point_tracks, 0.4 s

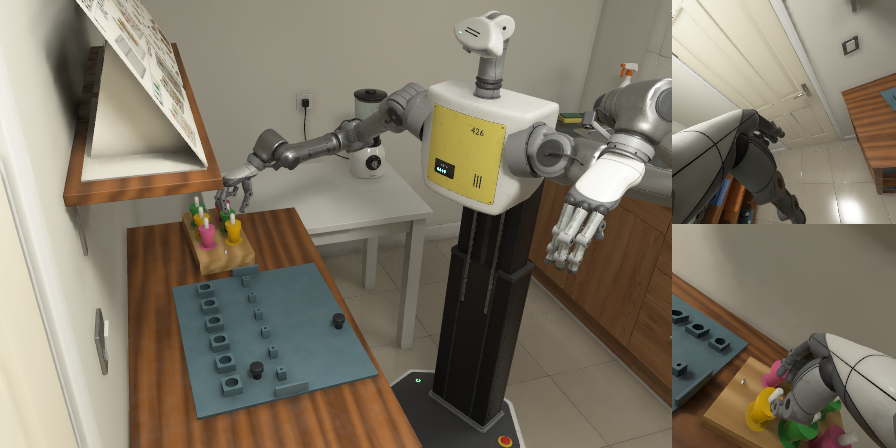R -316 -47 1838, -12 93 36, -91 4 -40, 33, tips 15 27 134, 26 76 135, 7 76 135, -11 44 70. L 375 32 922, -2 87 50, 73 -32 60, 104, tips 9 10 133, 25 -112 135, 7 -113 135, -11 -113 131. Base. Camera 1901, 2 -87 -49
0: (235.9, 170.9, 1.795)
1: (241.9, 207.7, 1.849)
2: (225.1, 208.1, 1.827)
3: (0.015, 0.027, 0.134)
4: (0.026, 0.076, 0.135)
5: (0.007, 0.076, 0.135)
6: (-0.011, 0.044, 0.070)
10: (593.4, 173.5, 0.862)
11: (593.6, 230.3, 0.959)
12: (555.0, 257.8, 0.885)
13: (0.009, 0.010, 0.133)
14: (0.025, -0.112, 0.135)
15: (0.007, -0.113, 0.135)
16: (-0.011, -0.113, 0.131)
base: (0.000, 0.000, 0.000)

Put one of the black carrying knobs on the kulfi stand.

0: (236.8, 179.8, 1.709)
1: (245.5, 216.1, 1.776)
2: (225.1, 219.1, 1.741)
3: (0.014, 0.020, 0.134)
4: (0.026, 0.081, 0.136)
5: (0.007, 0.081, 0.135)
6: (-0.011, 0.043, 0.071)
10: (593.3, 173.9, 0.862)
11: (593.5, 230.6, 0.959)
12: (554.9, 258.1, 0.884)
